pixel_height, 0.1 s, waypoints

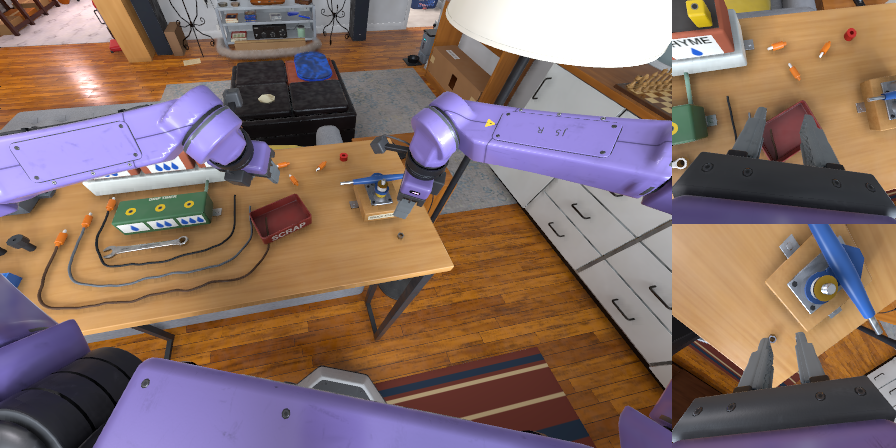R 156 424 350, -3 99 10, 33 -8 94, 31. L -148 371 387, 8 86 50, 99 0 -16, 45. Base. Head 10 54. Camera 515, 2 82 57, 100 -2 0

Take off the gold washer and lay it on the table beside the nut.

R397193105512535509505 L262173144500500500500 B500500500
